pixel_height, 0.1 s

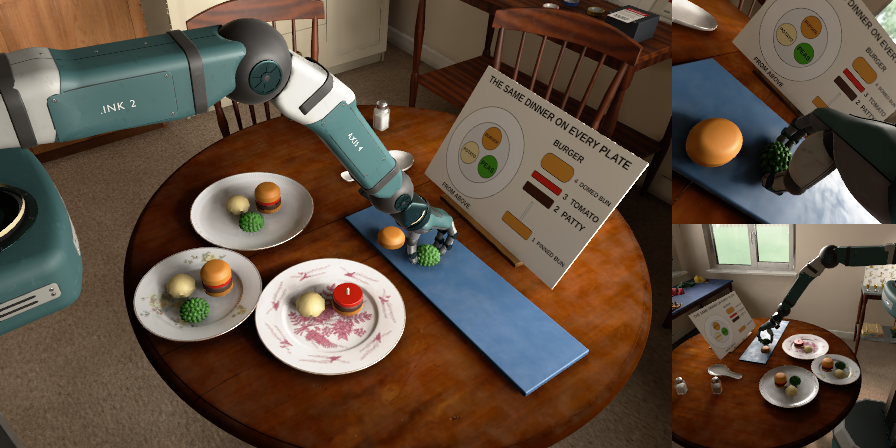R 182 788 826, 0 100 0, 87 0 50, 47, tips 15 15 124, 25 77 125, 7 77 125. Base. Camera 817, 0 65 76, 100 0 0

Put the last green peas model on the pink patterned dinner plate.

R426247041500500500485t501515498i499493499m500492498 B500500500
